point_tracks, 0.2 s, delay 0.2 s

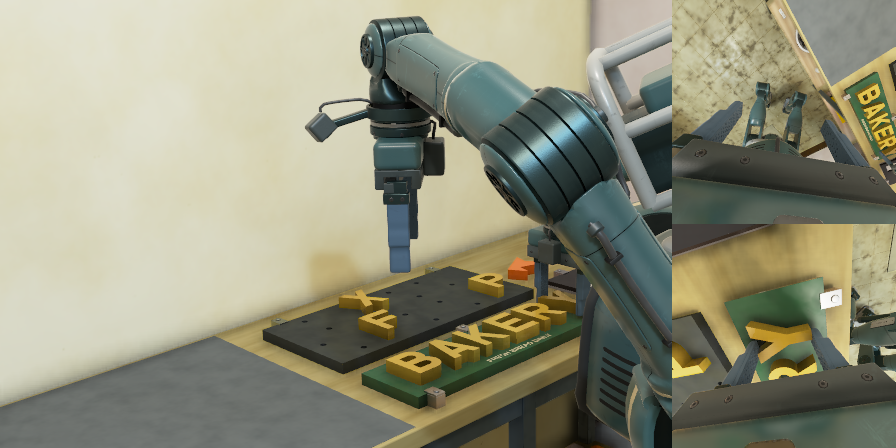R 375 130 1670, 4 96 27, 64 18 -75, 70. L 74 21 1081, 5 96 27, 14 -27 95, 110. Base. Camera 604, -5 -96 -26
0: (562.0, 231.6, 1.638)
1: (539.1, 294.7, 1.703)
2: (583.1, 307.5, 1.636)
10: (399.7, 132.5, 1.049)
11: (408.0, 226.0, 1.143)
12: (398.7, 261.1, 1.019)
base: (0.000, 0.000, 0.000)

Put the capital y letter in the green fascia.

0: (561.8, 235.3, 1.640)
1: (542.7, 299.4, 1.699)
2: (579.1, 310.0, 1.643)
10: (399.3, 132.2, 1.050)
11: (407.7, 225.7, 1.144)
12: (398.4, 260.5, 1.020)
